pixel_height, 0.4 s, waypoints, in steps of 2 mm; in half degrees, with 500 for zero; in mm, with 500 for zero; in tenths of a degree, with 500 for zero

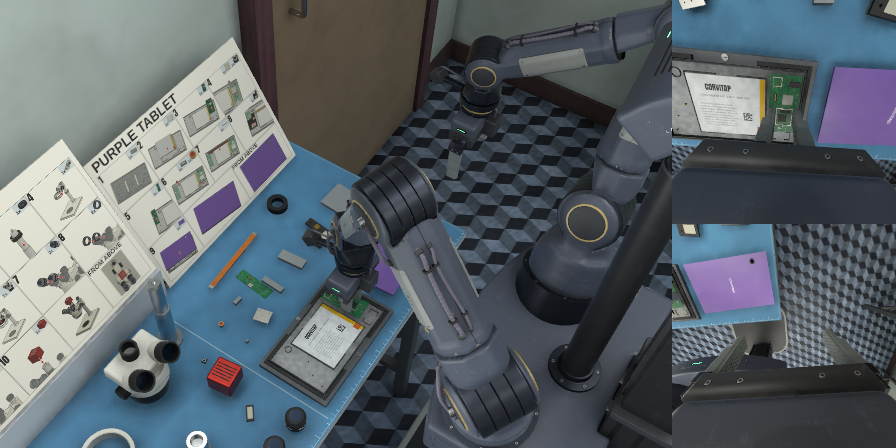R 270 1149 1027, 0 100 0, 55 0 84, 110. L 54 1327 808, 0 100 0, 55 0 84, 23. Base. Camera 2161, 1 80 60, 100 -2 0

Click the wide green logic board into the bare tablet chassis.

R467151506 L350299416507501496495 B500500500
